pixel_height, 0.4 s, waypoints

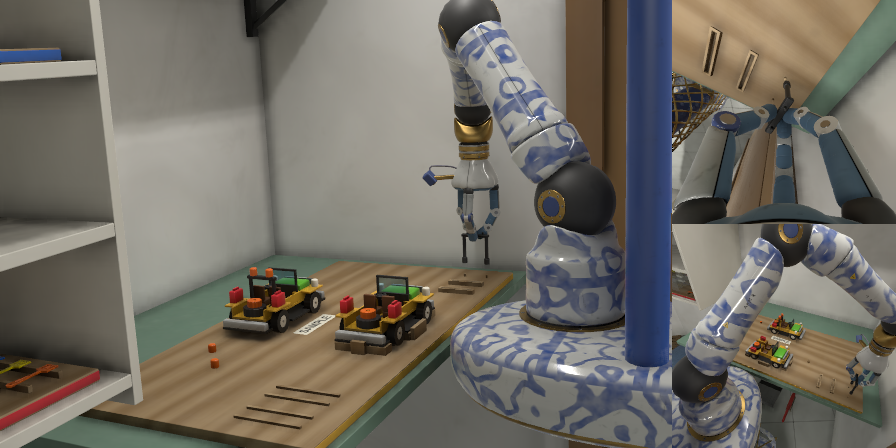R 258 365 1669, 0 100 1, 46 0 89, 5, tips 0 -18 147, 6 4 146, -6 4 146. Base. Camera 471, -1 20 98, 100 6 0

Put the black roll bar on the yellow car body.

R463216148499501500495t500511495i487492491m513492491 B500500500
